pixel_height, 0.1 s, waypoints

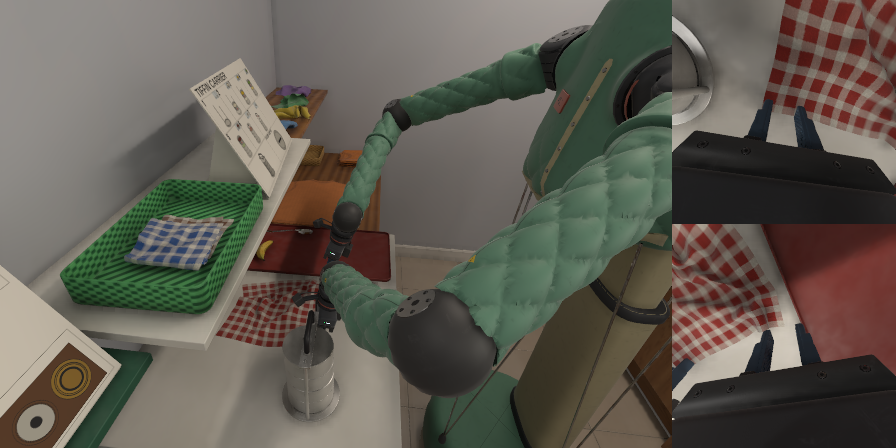R -5 756 911, -24 97 7, 30 0 95, 32. L -37 803 681, -25 97 -1, -4 0 100, 32. Base. Camera 827, 1 54 84, 100 -2 0

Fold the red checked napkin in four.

R329266070500499500500 L316333023500500500500 B500500500
